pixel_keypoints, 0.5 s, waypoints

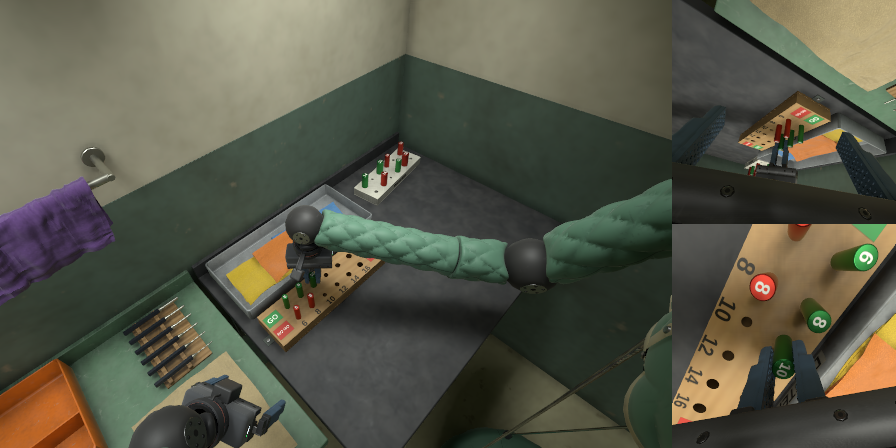R -62 144 944, 4 68 73, -100 1 4, 18. L -155 307 637, 25 16 95, -93 -25 29, 110. Base. Camera 854, -4 -68 -73

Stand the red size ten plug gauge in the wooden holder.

R472537500487579499465579501 L375789500384732500445773500 B500500500
